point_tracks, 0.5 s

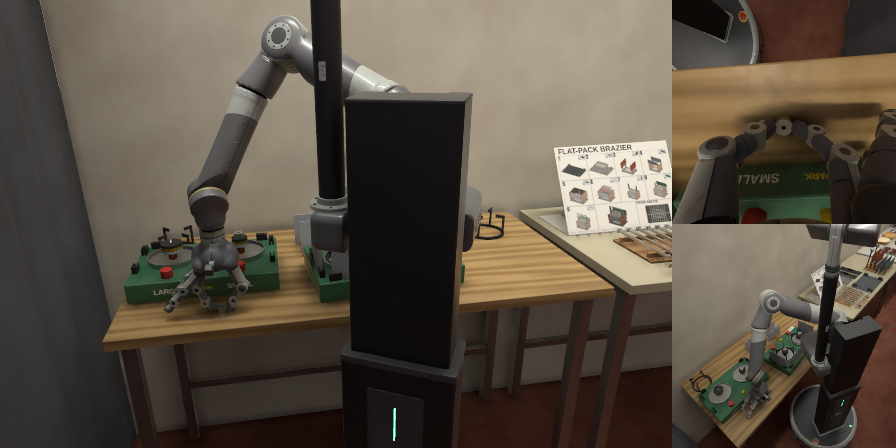R -290 200 1266, 3 93 36, -100 4 -1, 19, tips 0 -23 176, 30 122 159, 0 20 178, -30 122 159. Base. Camera 656, -3 -93 -36
0: (214.9, 259.1, 1.223)
1: (228.3, 301.9, 1.266)
2: (212.7, 302.5, 1.266)
3: (0.000, -0.023, 0.176)
4: (0.030, 0.122, 0.159)
5: (0.000, 0.020, 0.178)
6: (-0.030, 0.122, 0.159)
base: (0.000, 0.000, 0.000)

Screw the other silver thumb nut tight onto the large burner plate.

0: (213.0, 248.6, 1.214)
1: (223.6, 291.9, 1.258)
2: (214.0, 292.8, 1.255)
3: (0.000, -0.011, 0.172)
4: (0.030, 0.107, 0.170)
5: (0.000, 0.004, 0.171)
6: (-0.030, 0.107, 0.170)
